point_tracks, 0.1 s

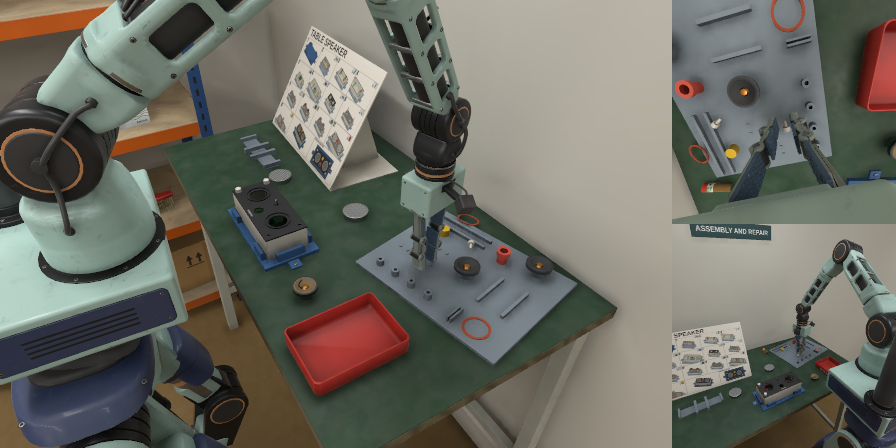R 166 57 870, 3 78 62, -74 44 -51, 22. Base. Camera 635, -3 -79 -62
0: (429.9, 201.4, 0.795)
1: (431.1, 248.5, 0.880)
2: (416.6, 259.2, 0.859)
base: (0.000, 0.000, 0.000)

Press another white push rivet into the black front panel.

0: (430.1, 201.6, 0.796)
1: (431.3, 248.7, 0.881)
2: (416.8, 259.3, 0.859)
